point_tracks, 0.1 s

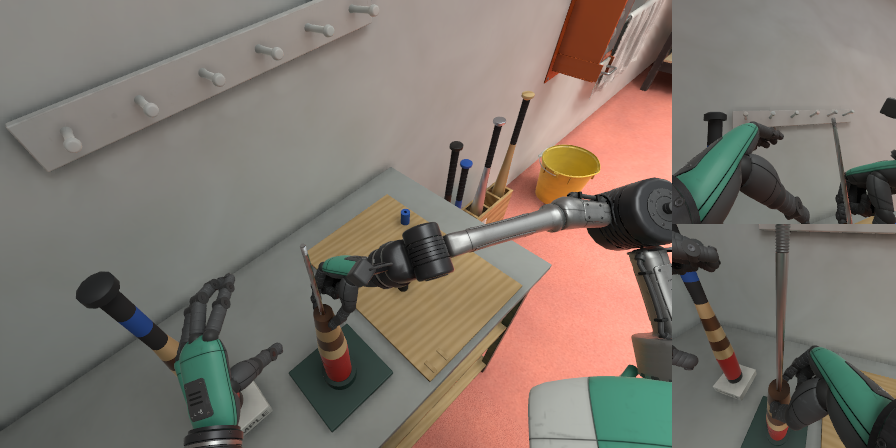R -19 148 603, -32 85 43, -63 -52 57, 17, tips 15 23 124, 15 67 126, 7 45 62, -10 43 56, -22 42 51. L -114 125 480, 26 -38 89, 54 82 20, 96, tips 15 12 123, 21 -106 124, 4 -106 125, -13 -107 122, -28 -104 102. Base. Camera 839, -11 -66 -75
0: (347.8, 253.2, 0.551)
1: (330.8, 318.6, 0.592)
2: (317.1, 303.9, 0.613)
3: (0.015, 0.023, 0.124)
4: (0.015, 0.067, 0.126)
5: (0.007, 0.045, 0.062)
6: (-0.010, 0.043, 0.056)
7: (-0.022, 0.042, 0.051)
10: (195.8, 387.5, 0.373)
11: (274.4, 349.0, 0.491)
12: (223.7, 282.4, 0.468)
13: (0.015, 0.012, 0.123)
14: (0.021, -0.106, 0.124)
15: (0.004, -0.106, 0.125)
16: (-0.013, -0.107, 0.122)
17: (-0.028, -0.104, 0.102)
base: (0.000, 0.000, 0.000)

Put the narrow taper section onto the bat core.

0: (347.3, 253.4, 0.552)
1: (328.1, 315.8, 0.597)
2: (319.7, 306.8, 0.610)
3: (0.016, 0.030, 0.123)
4: (0.016, 0.060, 0.124)
7: (-0.022, 0.042, 0.050)
10: (195.7, 387.3, 0.374)
11: (274.3, 348.8, 0.492)
12: (223.6, 282.3, 0.468)
